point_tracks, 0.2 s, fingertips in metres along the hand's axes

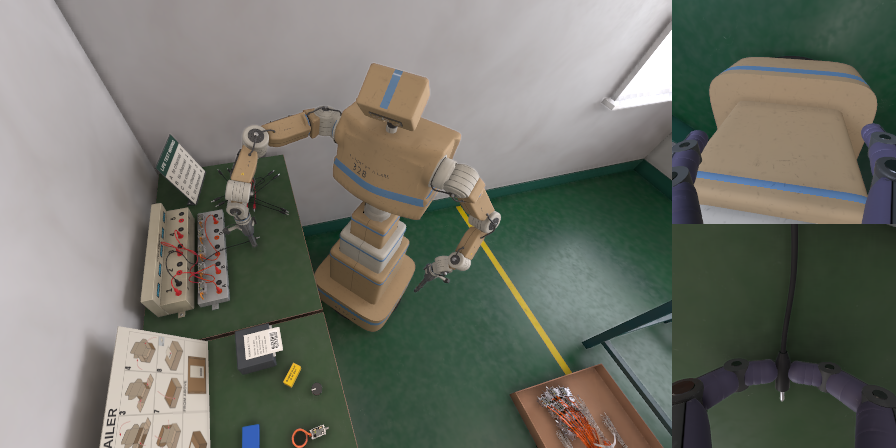R -346 69 1292, 2 59 81, -46 -71 53, 7, tips 0 -13 129, 0 10 129. L 431 268 1553, -14 39 91, -52 76 -40, 126, tips 0 75 146, 0 -74 147. Base. Camera 1890, 2 -61 -80
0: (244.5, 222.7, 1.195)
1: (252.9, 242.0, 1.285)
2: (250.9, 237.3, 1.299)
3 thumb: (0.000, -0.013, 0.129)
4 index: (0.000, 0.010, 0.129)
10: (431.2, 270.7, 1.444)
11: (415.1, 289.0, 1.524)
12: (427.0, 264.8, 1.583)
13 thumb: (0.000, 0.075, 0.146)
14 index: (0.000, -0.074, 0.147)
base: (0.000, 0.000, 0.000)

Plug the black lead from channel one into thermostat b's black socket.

0: (243.5, 219.8, 1.180)
1: (251.6, 239.1, 1.271)
2: (250.1, 235.5, 1.282)
3 thumb: (0.000, -0.008, 0.127)
4 index: (0.000, 0.002, 0.125)
10: (431.3, 270.6, 1.444)
11: (415.2, 289.0, 1.524)
12: (427.0, 264.8, 1.583)
